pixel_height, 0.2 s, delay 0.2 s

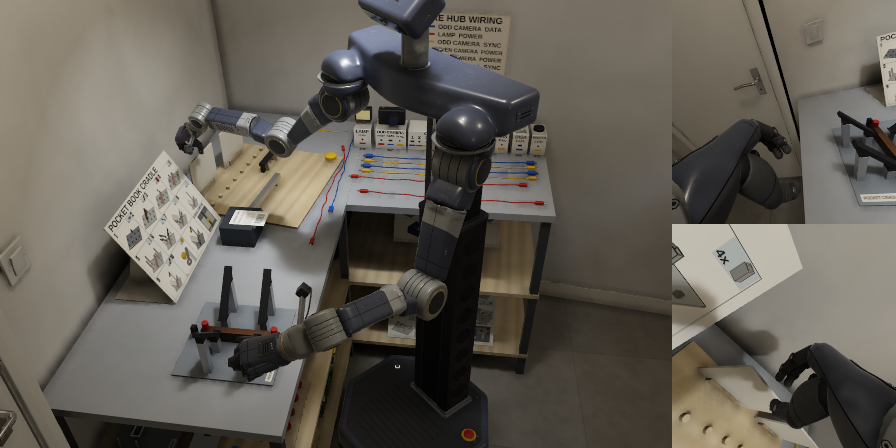R -538 1069 1899, 16 87 46, -95 0 33, 24, tips 15 28 125, 24 66 125, 6 67 125, -10 40 66, -22 39 60. L -223 1026 904, -22 91 35, 97 18 16, 38, tips 15 -21 125, 23 -73 126, 6 -74 125, -10 -40 66, -21 -39 59. Base. Camera 1260, -3 60 80, 100 5 0

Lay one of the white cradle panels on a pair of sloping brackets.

R194150182501500500499t500500500i500500500r500500500l500500500 L255362235500500500499t500500500i500500500m500500500r500500499l500500500 B500500500
